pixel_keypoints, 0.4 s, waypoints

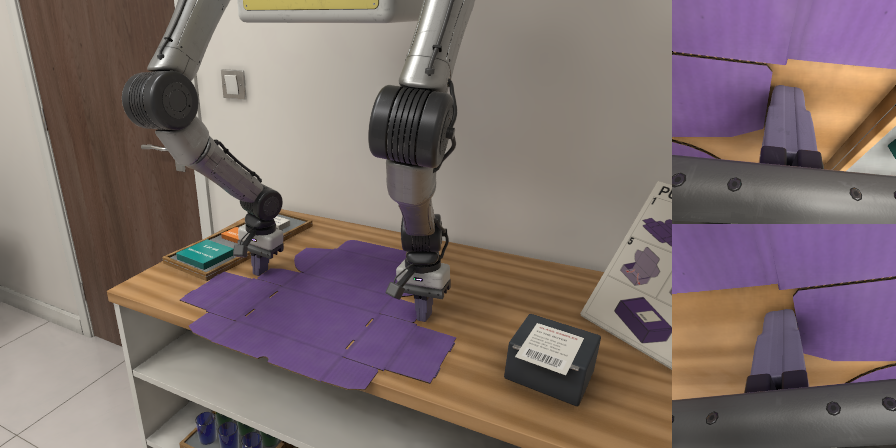R 179 178 1046, 9 94 34, -87 -9 48, 0. L -180 105 1232, -7 90 42, -87 -26 41, 0. Base. Camera 581, -1 -92 -38

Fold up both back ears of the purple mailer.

R582548502590631500579627503 L428493495423559496429564496 B500500500
